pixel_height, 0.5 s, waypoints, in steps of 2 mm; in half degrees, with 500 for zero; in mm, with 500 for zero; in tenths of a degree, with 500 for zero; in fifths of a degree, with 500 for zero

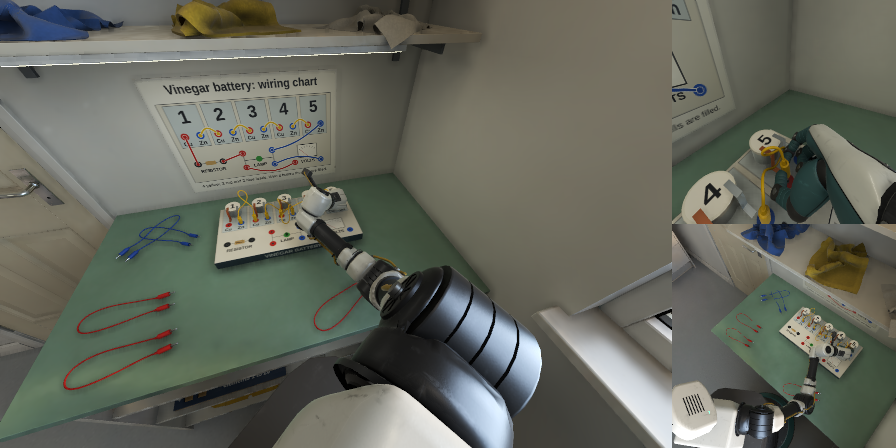R -18 578 684, -25 81 52, 86 -6 51, 1, tips 20 34 106, 20 56 108, 6 45 63, -10 43 56, -22 42 51. Base. Head -50 45. Camera 1483, 1 72 70, 100 -1 0

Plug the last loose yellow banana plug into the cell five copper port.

R328202451499500500499t500508497i500493496m500500500r500499500l500500500 B500500500
